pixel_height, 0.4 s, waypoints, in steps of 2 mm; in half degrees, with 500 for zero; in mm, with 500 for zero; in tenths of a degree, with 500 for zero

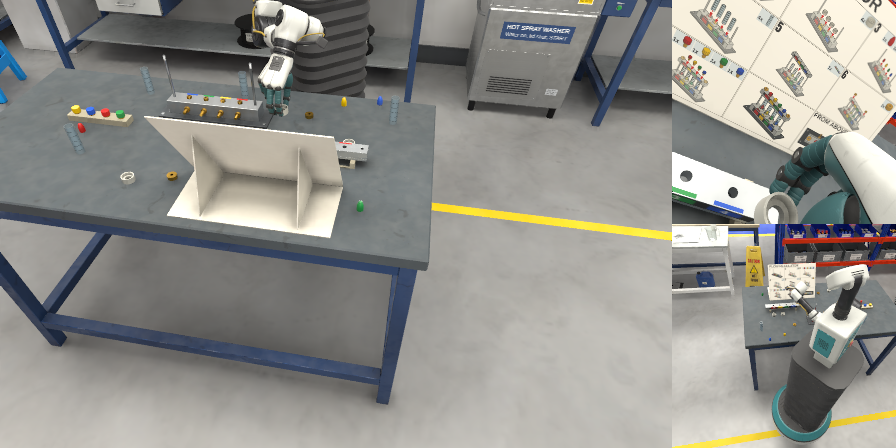R -145 683 1128, -1 100 0, -40 0 -92, 27, tips 16 26 124, 24 68 125, 6 68 125, -10 43 56, -22 41 51. Base. Camera 1663, 1 71 70, 100 -1 0

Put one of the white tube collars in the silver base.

R233103480500528501486t501516495i499493498m500493498r500500500l500500500 B500500500
